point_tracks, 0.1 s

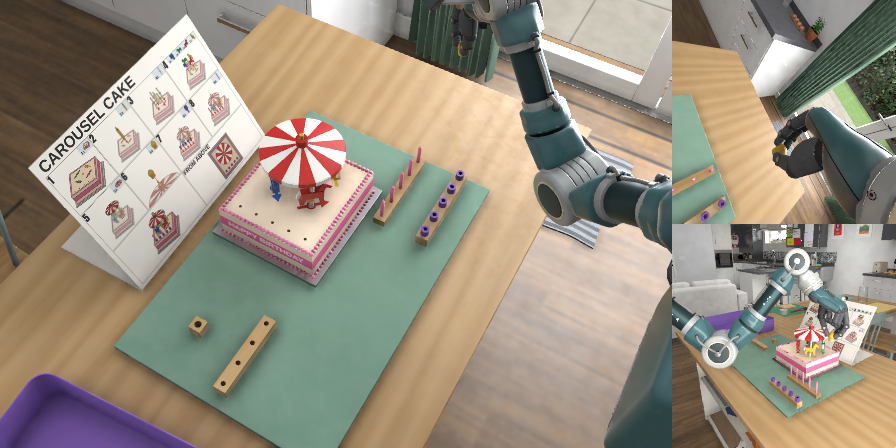R 222 -314 1249, 1 56 83, -9 -83 56, 9, tips 16 34 124, 24 57 125, 6 60 125, -10 43 56, -22 41 51. Base. Camera 1143, 0 -57 -82
0: (472.8, -14.6, 1.149)
1: (464.2, 48.5, 1.241)
2: (461.1, 37.0, 1.257)
3: (0.016, 0.034, 0.124)
4: (0.024, 0.057, 0.125)
5: (0.006, 0.060, 0.125)
6: (-0.010, 0.043, 0.056)
7: (-0.022, 0.041, 0.051)
base: (0.000, 0.000, 0.000)

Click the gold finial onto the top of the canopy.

0: (445.1, -3.9, 1.136)
1: (438.3, 57.2, 1.230)
2: (434.5, 49.3, 1.241)
3: (0.019, 0.061, 0.113)
4: (0.021, 0.044, 0.120)
5: (0.005, 0.045, 0.117)
7: (-0.021, 0.041, 0.051)
